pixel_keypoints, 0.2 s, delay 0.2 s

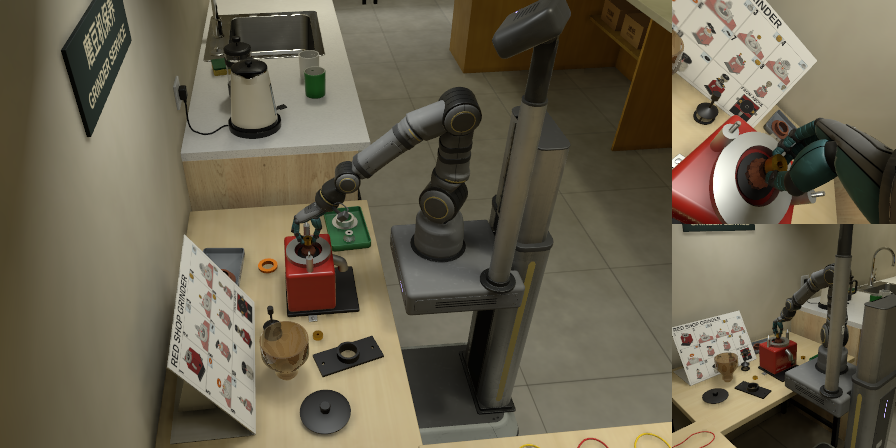R -74 39 1644, 2 78 62, -100 -1 3, 16, tips 12 24 104, 21 53 105, 4 53 105. Base. Camera 1252, -1 -78 -62

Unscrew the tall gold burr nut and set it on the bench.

R469466499475519502467522497t502522492i498490497m500490496 B500500500
